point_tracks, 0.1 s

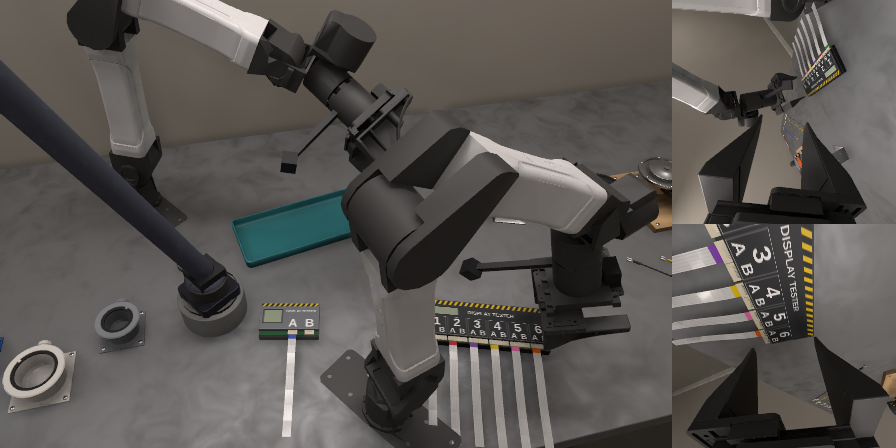R 299 140 739, 31 68 67, 11 -72 68, 75. L 76 -59 716, 70 70 -14, -2 21 98, 54. Camera 675, 0 -70 -72
0: (538.5, 268.3, 0.659)
1: (548.4, 349.0, 0.707)
2: (537.3, 292.9, 0.772)
10: (329.3, 123.2, 0.733)
11: (386.1, 188.5, 0.753)
12: (392.7, 172.9, 0.680)

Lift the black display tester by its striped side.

0: (545.3, 266.9, 0.666)
1: (551.8, 348.8, 0.712)
2: (540.4, 294.1, 0.779)
10: (329.2, 123.2, 0.733)
11: (386.0, 188.5, 0.753)
12: (392.7, 173.0, 0.680)
